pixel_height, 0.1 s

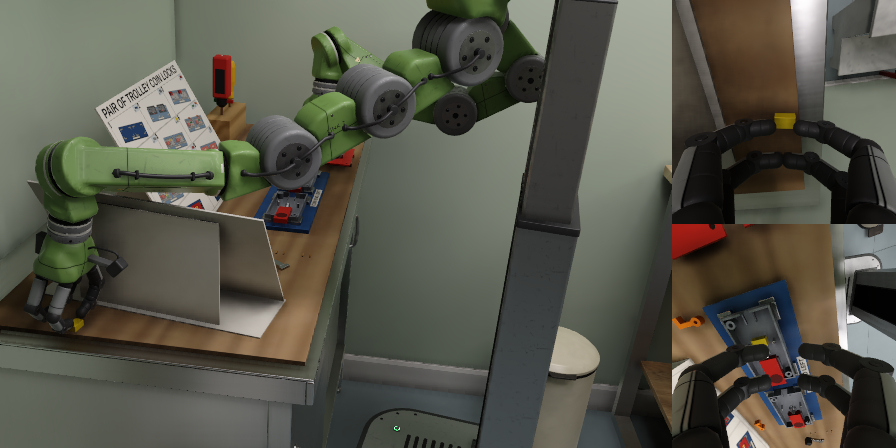R -11 547 1569, -7 99 -15, 93 1 -38, 28, tips 18 -22 130, 18 22 130, -18 22 130, -18 -22 130. L -374 602 934, -16 99 4, -27 0 -96, 16, tips 18 16 131, 18 -16 130, -18 -8 127, -18 6 127. Base. Camera 621, 3 41 91, 100 -6 0

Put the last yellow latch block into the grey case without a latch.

R315159074500500500501t500499500i500500500m500499500r500500500 L062316023500501500485t500493497i500510495m500500500r500500499 B500500500
